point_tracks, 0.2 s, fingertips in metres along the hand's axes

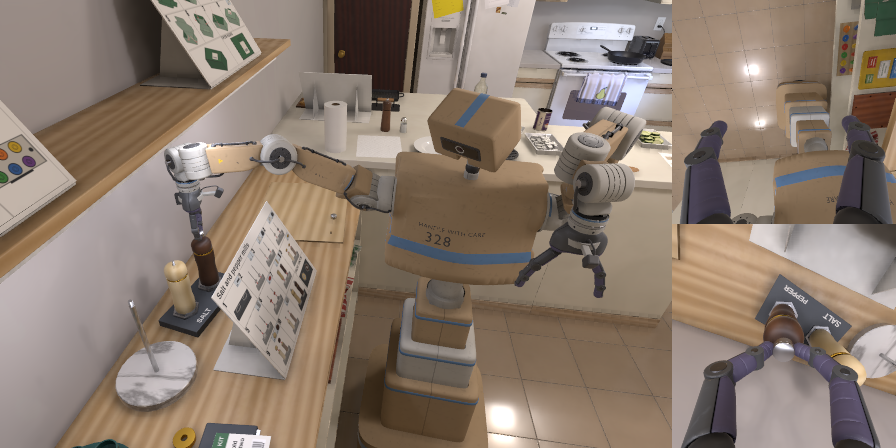R -395 25 1170, 0 83 56, 19 55 -81, 19, tips 0 -18 145, 0 17 146. L 450 126 818, 0 83 56, -98 -12 17, 126, tips 0 75 146, 0 -74 147. Base. Camera 902, 1 -83 -56
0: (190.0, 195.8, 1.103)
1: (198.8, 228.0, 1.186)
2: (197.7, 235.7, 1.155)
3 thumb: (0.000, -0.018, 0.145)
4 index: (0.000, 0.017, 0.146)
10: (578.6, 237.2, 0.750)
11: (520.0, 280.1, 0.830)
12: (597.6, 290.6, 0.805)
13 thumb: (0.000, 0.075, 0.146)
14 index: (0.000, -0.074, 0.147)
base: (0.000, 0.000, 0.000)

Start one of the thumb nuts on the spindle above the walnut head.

0: (190.7, 197.1, 1.106)
1: (199.1, 230.6, 1.183)
2: (198.5, 235.4, 1.163)
3 thumb: (0.000, -0.008, 0.142)
4 index: (0.000, 0.003, 0.141)
10: (578.6, 237.2, 0.750)
11: (520.1, 280.1, 0.830)
12: (597.7, 290.6, 0.805)
